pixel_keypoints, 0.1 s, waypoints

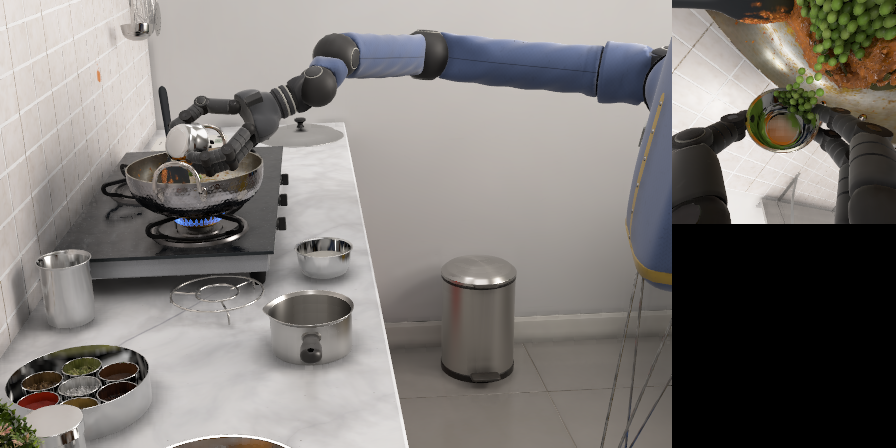R -269 -149 1684, -89 43 -18, 46 74 -49, 72, tips 0 -51 177, 15 45 178, -15 42 178. Base. Camera 658, -4 -95 -32

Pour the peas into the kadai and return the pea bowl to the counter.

R414349502347359499361401500t500512499i500489499m500490499 B500500500
